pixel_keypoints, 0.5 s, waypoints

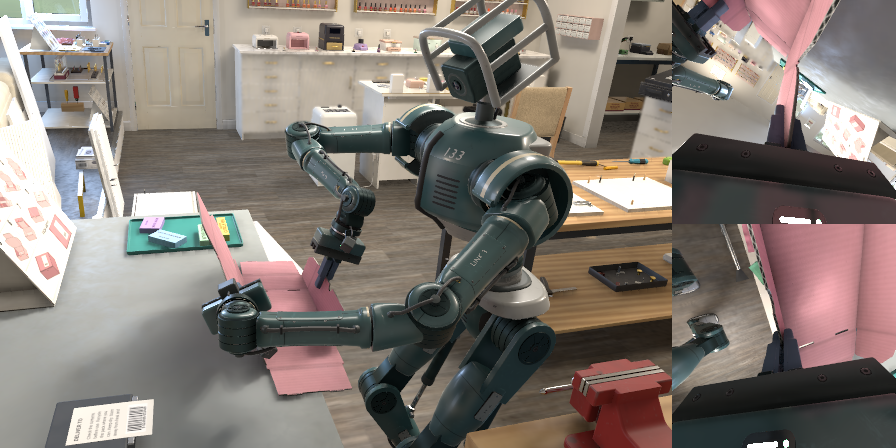R -32 134 1320, -39 89 26, -88 -27 -40, 3. L -190 126 1094, -19 -18 96, -91 41 -11, 3. Base. Camera 688, 5 -92 -39

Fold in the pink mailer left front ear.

R496517495484590498467582491 L404625502397599502405595502 B500500500
